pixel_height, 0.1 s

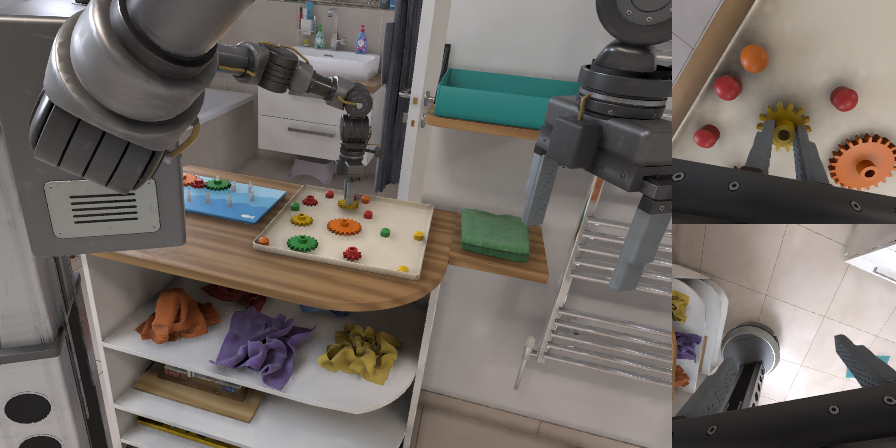R 233 205 401, 0 100 0, 28 0 -96, 110. L 74 580 1323, 0 100 0, 20 0 -98, 22. Base. Camera 619, 3 45 89, 100 -6 0

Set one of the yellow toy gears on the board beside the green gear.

R574240414 L339187068500500500490 B500500500
